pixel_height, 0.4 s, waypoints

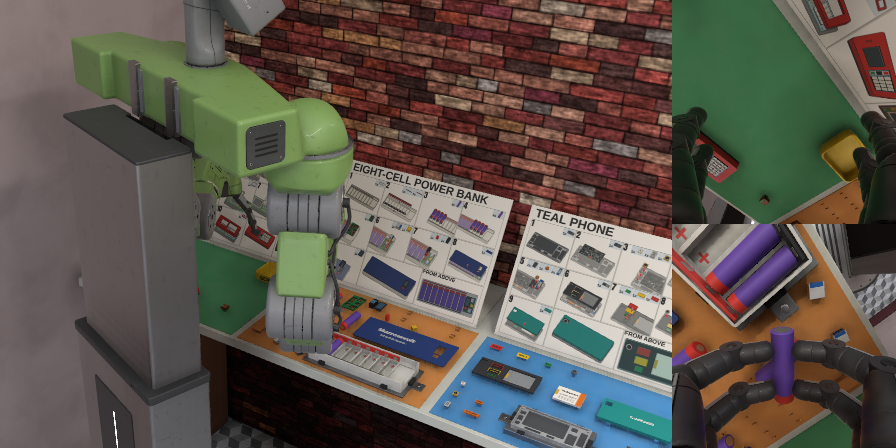R -28 986 1511, -10 99 -2, -93 -10 -37, 12, tips 18 -15 130, 18 14 130, -18 14 130, -18 -14 130. L -244 919 1811, 0 100 -1, 96 0 29, 126, tips 18 74 147, 18 -74 147, -18 -74 147, -18 74 147. Base. Camera 1029, 2 45 90, 100 -4 0

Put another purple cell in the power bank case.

R322329043497556506488t500503498i500494497m500493496r500507497 L222226111500500500500 B500500500
